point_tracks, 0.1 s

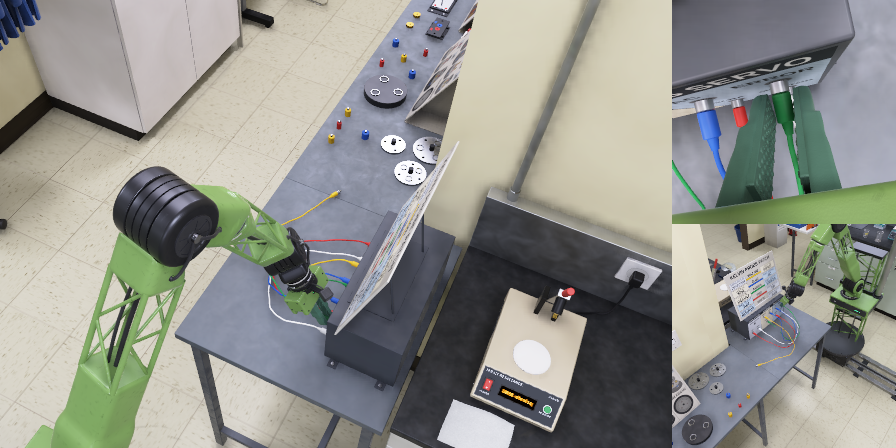R -22 235 1588, 41 72 56, -43 70 -57, 16. Base. Camera 1509, 5 -61 -79
0: (304.6, 286.7, 1.521)
1: (329.4, 313.6, 1.599)
2: (322.9, 325.0, 1.578)
base: (0.000, 0.000, 0.000)

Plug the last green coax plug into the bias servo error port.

0: (304.7, 286.7, 1.521)
1: (330.2, 312.2, 1.601)
2: (322.1, 326.5, 1.576)
